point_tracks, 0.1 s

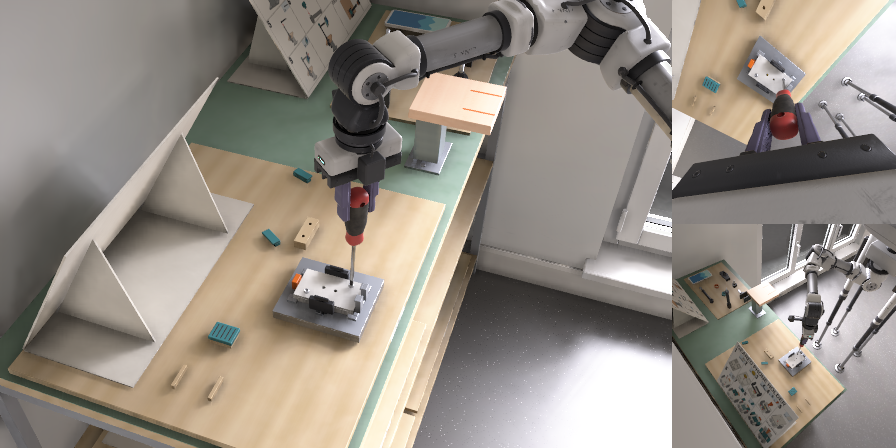R 29 -25 1133, -1 73 69, 87 -33 36, 31. Base. Camera 1841, 0 -72 -70
0: (357.8, 138.4, 1.051)
1: (339.7, 211.3, 1.124)
2: (370.5, 199.8, 1.142)
base: (0.000, 0.000, 0.000)

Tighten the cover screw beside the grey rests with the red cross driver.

0: (355.1, 141.1, 1.051)
1: (338.6, 207.3, 1.135)
2: (367.6, 207.9, 1.134)
